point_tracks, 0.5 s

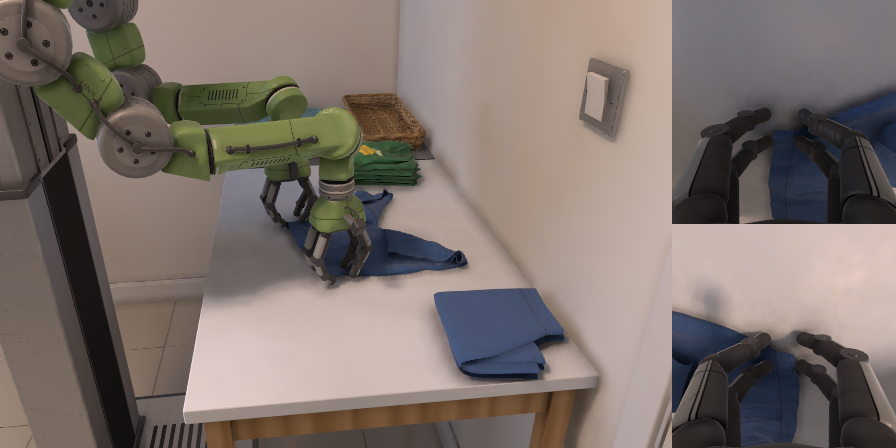R 3 82 1023, 1 89 45, -89 22 -41, 28, tips 19 -22 146, 18 22 146, -18 22 147, -18 -22 146. L -100 -18 1226, 1 90 45, 92 -18 34, 28, tips 19 22 147, 18 -22 147, -18 -22 147, -18 22 146. Base. Camera 1336, -1 -89 -45
0: (336.0, 208.6, 0.969)
1: (348.4, 265.3, 1.033)
2: (325.0, 271.9, 1.013)
3: (0.019, -0.022, 0.146)
4: (0.018, 0.022, 0.146)
5: (-0.018, 0.022, 0.147)
6: (-0.018, -0.022, 0.146)
10: (286.0, 162.5, 1.172)
11: (299.3, 212.8, 1.234)
12: (278.1, 216.7, 1.217)
13: (0.019, 0.022, 0.147)
14: (0.018, -0.022, 0.147)
15: (-0.018, -0.022, 0.147)
16: (-0.018, 0.022, 0.146)
base: (0.000, 0.000, 0.000)

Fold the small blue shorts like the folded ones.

0: (336.2, 210.4, 0.970)
1: (348.6, 266.9, 1.034)
2: (325.3, 273.6, 1.015)
5: (-0.018, 0.022, 0.146)
10: (285.9, 165.6, 1.175)
11: (299.0, 215.7, 1.236)
12: (278.0, 219.6, 1.220)
